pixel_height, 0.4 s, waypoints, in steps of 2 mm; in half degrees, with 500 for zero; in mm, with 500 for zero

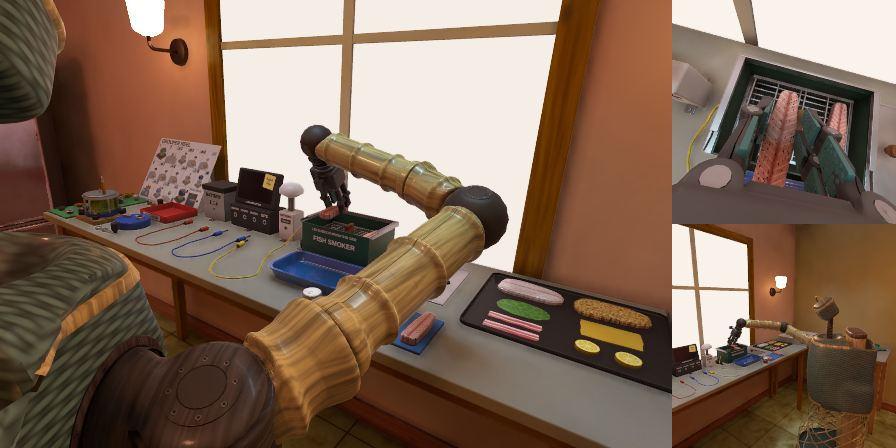R 15 307 1165, 26 83 50, 82 8 -56, 36. Camera 1335, 1 31 95, 100 -3 0

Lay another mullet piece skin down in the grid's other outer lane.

R330199510502500501498
